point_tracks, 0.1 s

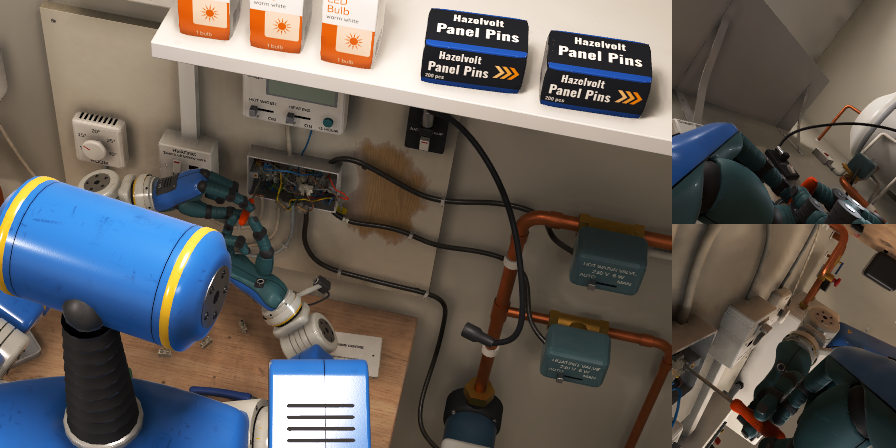R -140 -1 1701, 0 -84 -54, -97 -13 20, 7, tips 15 31 124, 15 62 125, 6 44 74. L -141 -22 1710, 91 33 27, -42 57 71, 0, tips 17 -38 124, 16 -56 125, 7 -45 63. Camera 1515, 6 -70 -71
0: (245.6, 286.4, 1.766)
1: (250.9, 223.3, 1.699)
2: (234.2, 221.0, 1.704)
3: (0.015, 0.031, 0.124)
4: (0.015, 0.062, 0.125)
5: (0.006, 0.044, 0.074)
10: (168.6, 181.8, 1.677)
11: (240.6, 212.1, 1.717)
12: (245.3, 204.6, 1.703)
13: (0.017, -0.038, 0.124)
14: (0.016, -0.056, 0.125)
15: (0.007, -0.045, 0.063)

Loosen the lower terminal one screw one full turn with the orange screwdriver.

0: (246.0, 285.9, 1.768)
1: (249.4, 222.5, 1.702)
2: (236.5, 220.7, 1.706)
3: (0.015, 0.035, 0.124)
4: (0.015, 0.057, 0.125)
10: (169.3, 180.3, 1.682)
11: (241.1, 210.4, 1.722)
12: (245.8, 202.7, 1.708)
13: (0.018, -0.071, 0.107)
14: (0.023, -0.024, 0.107)
15: (0.007, -0.045, 0.062)
